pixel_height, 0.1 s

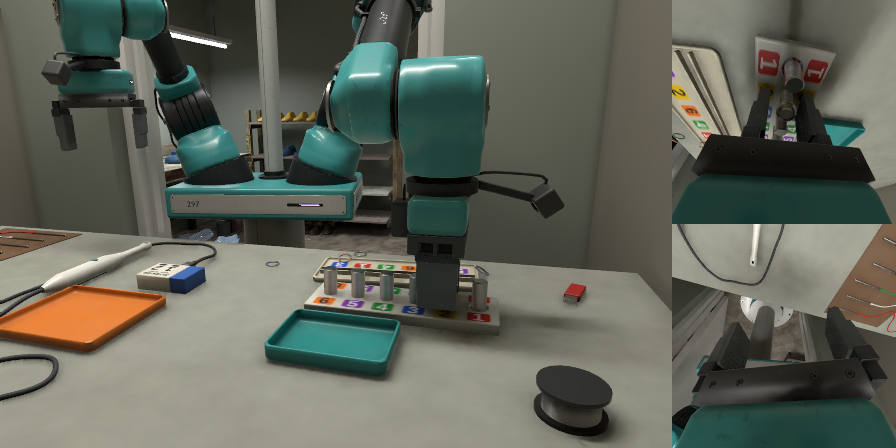R -357 45 725, 0 100 0, -98 0 -18, 94. L 103 188 454, 1 100 0, -30 0 -95, 34. Camera 217, -1 25 97, 100 2 0

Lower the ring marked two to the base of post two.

R104140172 L438280037500500500500
